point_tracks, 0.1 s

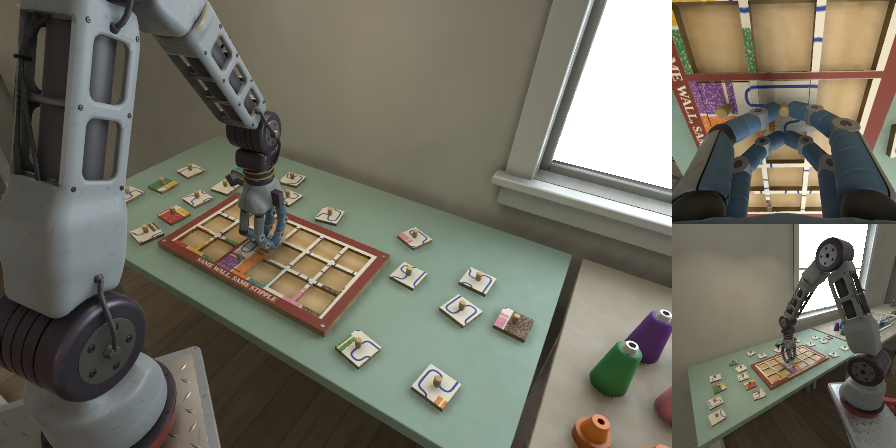R -151 32 915, -1 81 59, 54 -49 68, 6, tips 18 -11 146, 18 12 145, -18 5 145, -18 -5 145. Base. Camera 604, 1 -81 -59
0: (259.8, 190.4, 0.844)
1: (260.9, 241.1, 0.906)
2: (268.9, 234.9, 0.924)
3: (0.018, -0.011, 0.146)
4: (0.018, 0.012, 0.145)
5: (-0.018, 0.005, 0.145)
6: (-0.018, -0.005, 0.145)
base: (0.000, 0.000, 0.000)

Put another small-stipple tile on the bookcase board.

0: (259.7, 190.4, 0.844)
1: (261.8, 240.4, 0.908)
2: (267.9, 235.6, 0.921)
3: (0.018, -0.004, 0.143)
4: (0.018, 0.003, 0.142)
5: (-0.018, -0.004, 0.141)
6: (-0.018, 0.004, 0.141)
